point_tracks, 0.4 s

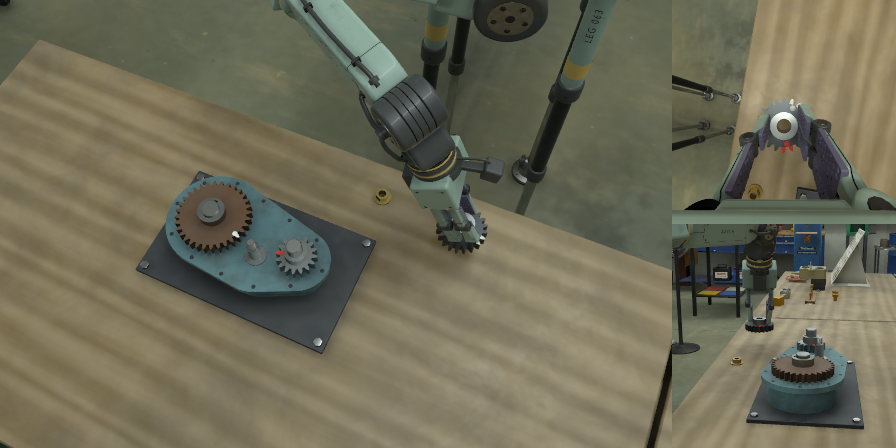R 187 -7 946, 41 50 76, -27 87 -42, 34. Camera 939, -6 -45 -89
0: (439.3, 172.1, 0.854)
1: (466.6, 202.2, 0.957)
2: (459.7, 234.3, 0.935)

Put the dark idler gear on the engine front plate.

0: (399.9, 183.4, 0.820)
1: (422.0, 201.4, 0.932)
2: (432.9, 227.2, 0.913)
